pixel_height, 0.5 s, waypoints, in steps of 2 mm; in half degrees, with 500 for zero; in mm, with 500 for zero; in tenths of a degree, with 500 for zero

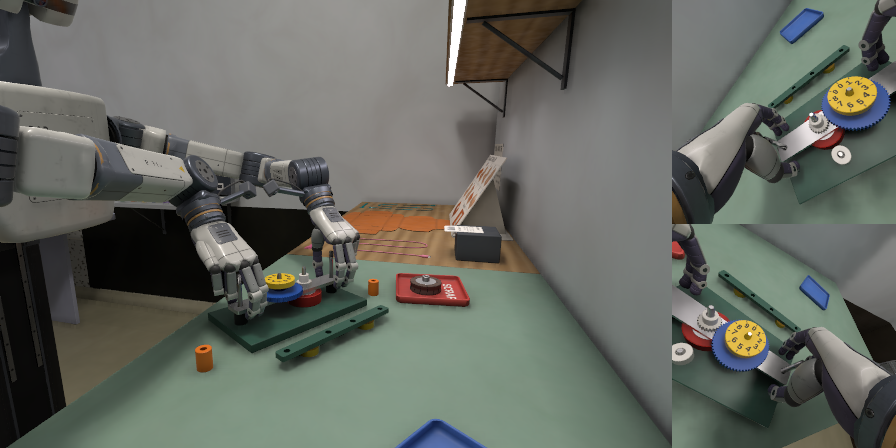R -154 252 575, 4 100 4, 72 0 -70, 51, tips 15 14 124, 24 80 125, 7 80 125, -10 41 62, -22 40 56. L -13 252 705, -4 100 -3, -64 0 77, 52, tips 15 -13 124, 24 -80 125, 6 -80 125, -10 -41 61, -21 -40 56. Base. Camera 1121, 0 20 98, 100 0 0

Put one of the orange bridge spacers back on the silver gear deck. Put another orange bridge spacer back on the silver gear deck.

R240270463500500500501t500499500i500501500m500500500r500500503l501500503 L329248463500500500499t500500500i500499500m500500500r500500504l500500503
